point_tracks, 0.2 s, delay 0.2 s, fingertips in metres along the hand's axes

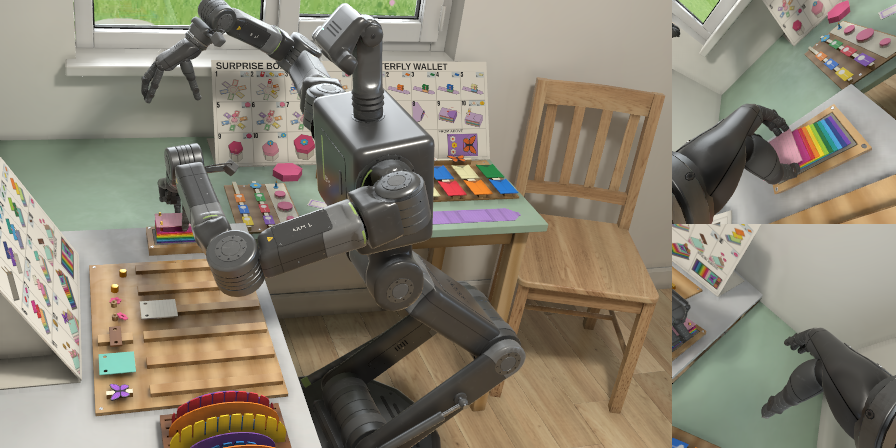R -389 -304 2054, -10 86 50, -94 8 -33, 96, tips 15 -12 123, 21 106 124, 4 106 125, -13 107 122, -28 104 102. L -346 -16 1954, -11 86 51, 26 52 -81, 52, tips 15 -12 124, 24 -79 126, 6 -79 125, -10 -43 56, -22 -41 51. Base. Camera 1060, 10 -86 -50
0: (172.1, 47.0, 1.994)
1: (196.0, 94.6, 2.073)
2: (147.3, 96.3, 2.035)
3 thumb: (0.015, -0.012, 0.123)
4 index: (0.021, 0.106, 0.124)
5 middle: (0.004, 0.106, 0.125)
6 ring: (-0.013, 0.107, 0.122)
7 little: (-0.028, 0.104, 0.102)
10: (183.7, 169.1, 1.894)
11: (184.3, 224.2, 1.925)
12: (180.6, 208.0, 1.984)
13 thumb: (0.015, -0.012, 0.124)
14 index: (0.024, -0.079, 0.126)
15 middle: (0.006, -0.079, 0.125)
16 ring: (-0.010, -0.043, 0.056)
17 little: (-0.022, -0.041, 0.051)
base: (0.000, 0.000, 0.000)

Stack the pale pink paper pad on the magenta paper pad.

0: (172.1, 47.1, 1.994)
1: (196.0, 94.7, 2.073)
2: (147.2, 96.3, 2.035)
10: (183.7, 170.2, 1.896)
11: (183.9, 223.5, 1.933)
12: (180.9, 210.6, 1.979)
13 thumb: (0.017, -0.040, 0.119)
14 index: (0.023, -0.065, 0.124)
15 middle: (0.006, -0.067, 0.122)
17 little: (-0.021, -0.041, 0.051)
